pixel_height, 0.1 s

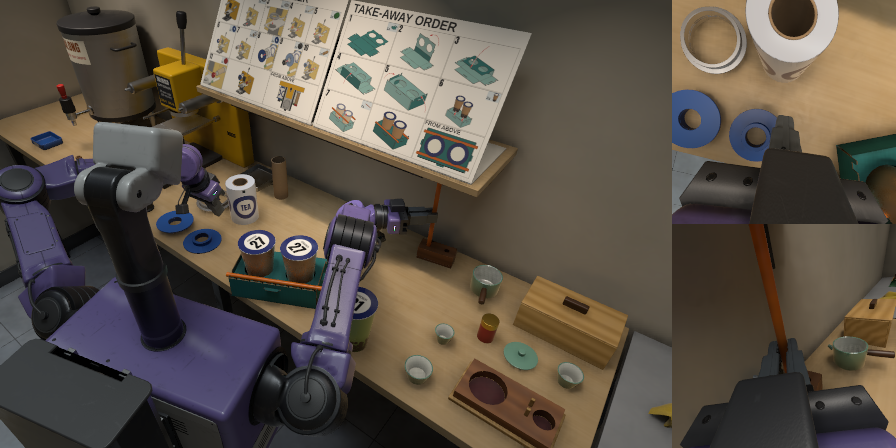R 260 723 954, 100 0 7, 7 0 -100, 11. L -326 764 1026, 20 93 32, 86 0 -51, 0. Base. Camera 867, 1 62 78, 100 -1 0

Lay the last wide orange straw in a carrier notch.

R432205175500500500499 L217209104500500500500 B500500500
